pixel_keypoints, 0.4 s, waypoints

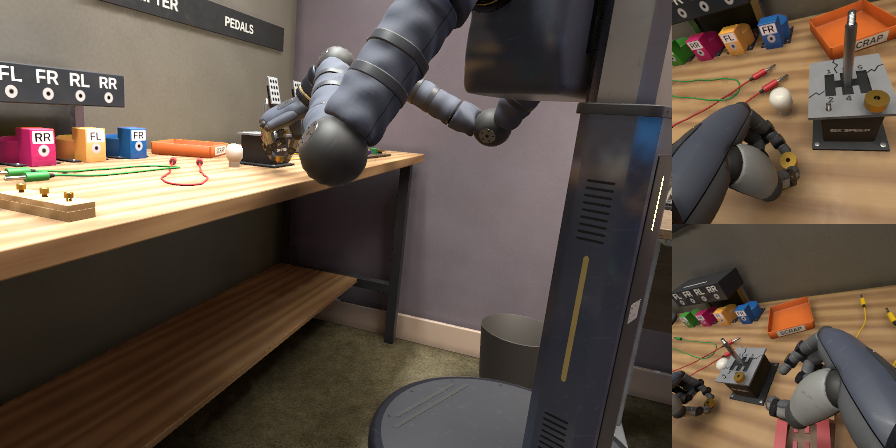R -35 -291 1197, -37 71 -61, -92 -15 37, 17, tips 15 25 125, 15 69 125, 6 44 74, -10 40 66, -21 39 60. L -119 -144 1019, -8 84 54, 100 5 6, 7, tips 15 -32 124, 15 -61 125, 7 -45 62, -10 -42 56, -22 -42 51. Base. Camera 882, 7 -97 -22

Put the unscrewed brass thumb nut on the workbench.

R502285500491324501479322499t500500500i499500500m500500500r500500500l500500500 L444326504447409503438408504t501486496i502513496m500500500r500500500l501501501 B500500500
